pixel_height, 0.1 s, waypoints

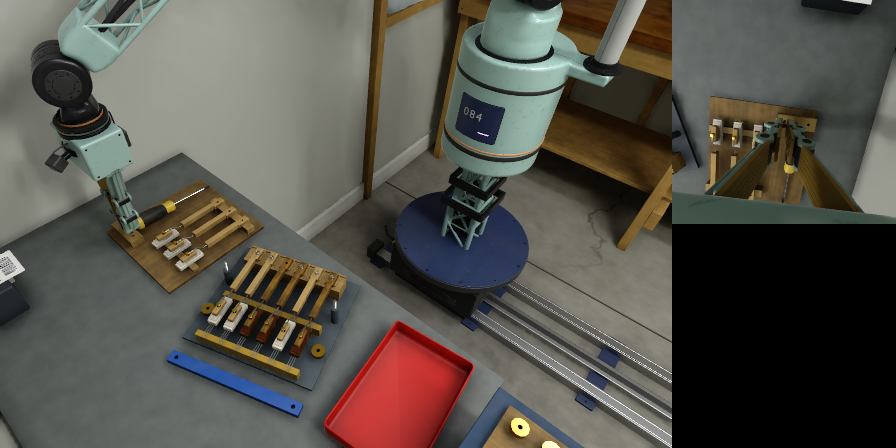R -443 711 699, 1 100 -1, -74 1 67, 7. Base. Camera 785, 1 72 70, 100 -1 0

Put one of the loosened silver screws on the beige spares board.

R127220073500500500493 B500500500
